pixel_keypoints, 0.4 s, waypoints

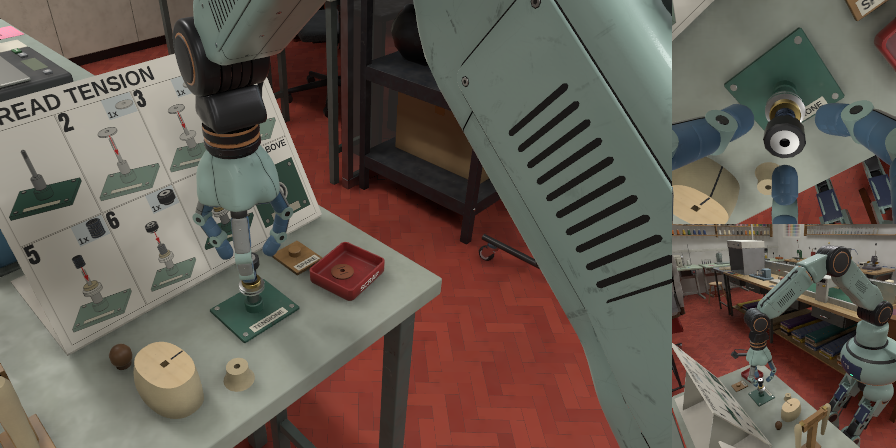R -109 38 700, 1 81 58, 92 22 -32, 44, tips 0 -29 147, 26 15 147, -26 16 147. Base. Camera 527, -1 -82 -58

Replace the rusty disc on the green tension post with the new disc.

R409377455376489467441527465t500487500i511506500m489506500 B499500500
